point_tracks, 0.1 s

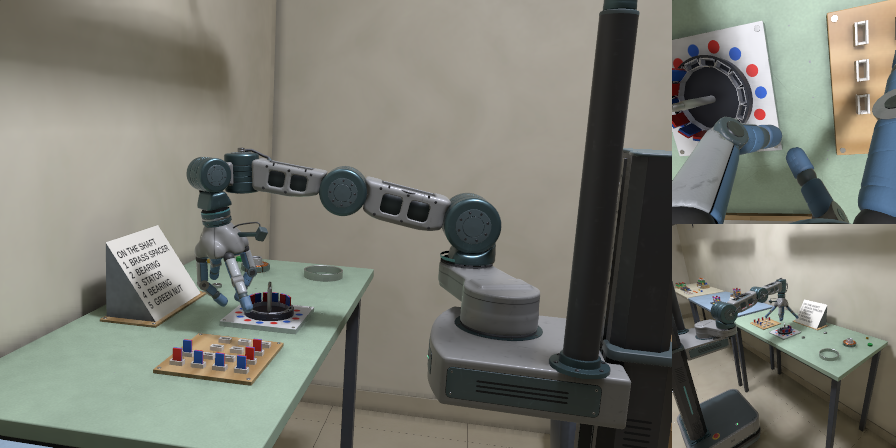R -222 151 1354, 13 96 25, -90 22 -39, 14, tips 0 -16 158, 124 0 139, 0 17 158, -124 0 138. Base. Camera 456, 5 -99 -16
0: (219.8, 240.6, 1.324)
1: (237.3, 292.9, 1.361)
2: (221.8, 297.2, 1.347)
3: (0.000, -0.016, 0.158)
4: (0.124, 0.000, 0.139)
5: (0.000, 0.017, 0.158)
6: (-0.124, 0.000, 0.138)
base: (0.000, 0.000, 0.000)

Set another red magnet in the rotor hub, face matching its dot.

0: (215.8, 243.0, 1.296)
1: (230.8, 296.4, 1.335)
2: (215.7, 301.0, 1.317)
4: (0.123, 0.000, 0.139)
6: (-0.124, 0.000, 0.139)
